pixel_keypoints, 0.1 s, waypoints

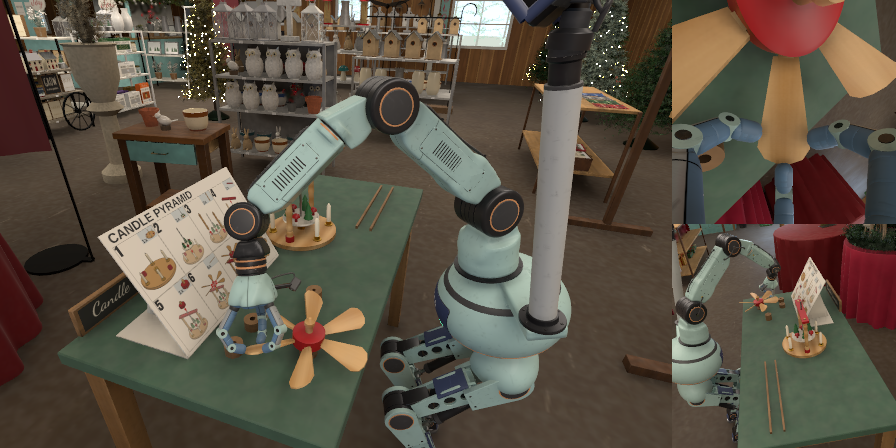R -153 245 731, 7 100 3, -1 3 -100, 44, tips 0 -31 134, 22 19 132, -26 15 132. Base. Camera 624, 2 -88 -47

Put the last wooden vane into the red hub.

R416597501424680493419695513t500520487i479479481m526485480 B500501500
